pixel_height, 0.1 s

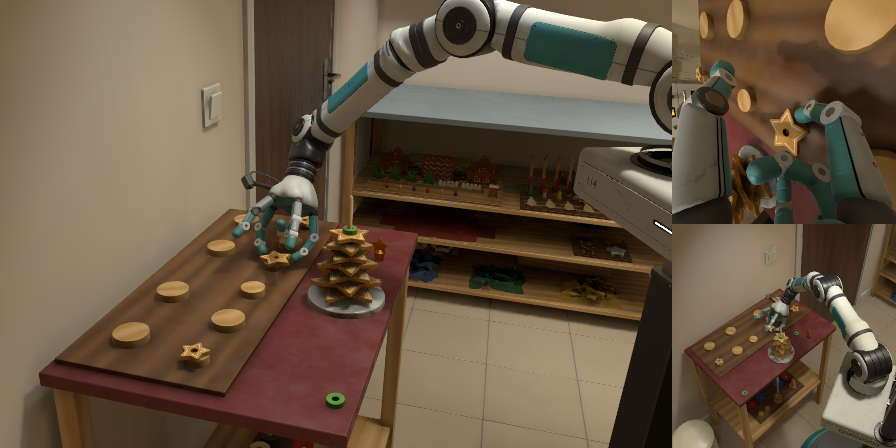R -93 522 1119, -24 76 -61, 77 53 35, 83, tips 0 -93 146, 33 -11 147, -12 -17 93, -20 28 147, -86 -28 147. Base. Camera 566, 1 38 92, 100 -4 0

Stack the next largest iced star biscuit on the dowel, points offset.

R277251040500500500500i500500500m500500500r500500499l500500500 B500500500
